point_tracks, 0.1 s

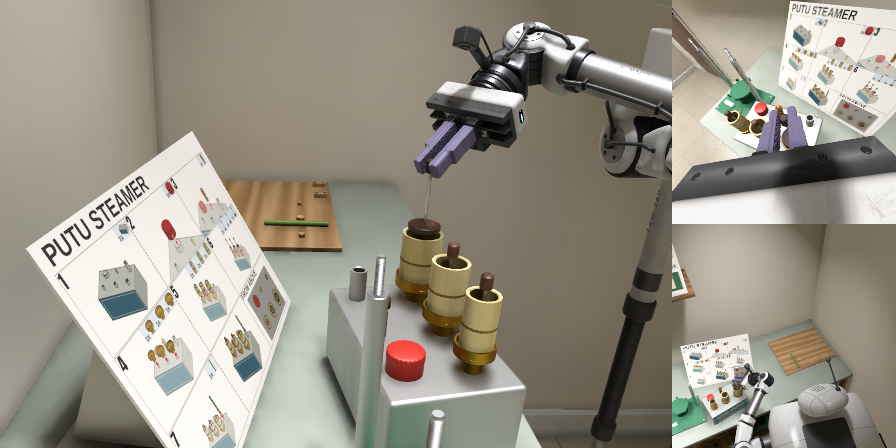R 112 -71 715, -63 68 -37, -70 -29 65, 11. Camera 473, 6 -93 -37
0: (485.4, 100.7, 0.760)
1: (441.4, 165.6, 0.704)
2: (419.9, 159.4, 0.725)

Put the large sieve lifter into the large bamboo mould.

0: (483.8, 111.8, 0.765)
1: (436.2, 176.0, 0.713)
2: (422.3, 171.8, 0.726)
